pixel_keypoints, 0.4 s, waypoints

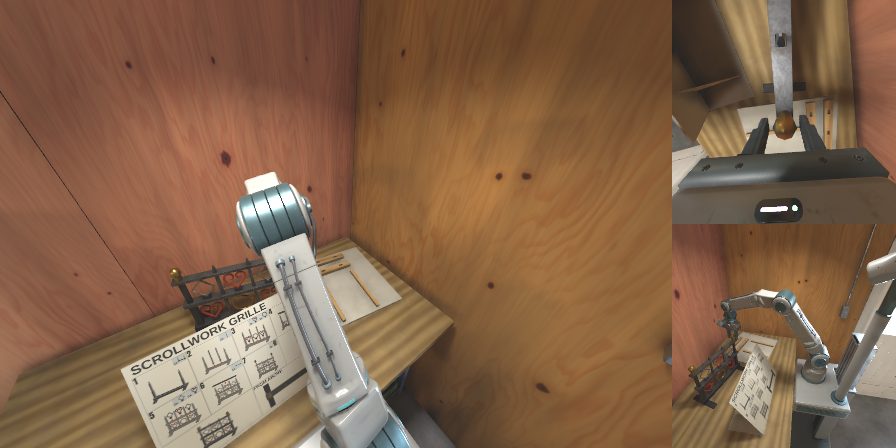R -205 94 789, 0 85 53, -39 -49 78, 43. Base. Camera 791, 0 -84 -54

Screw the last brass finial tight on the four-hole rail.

R436495500449540524433536478 B500500500
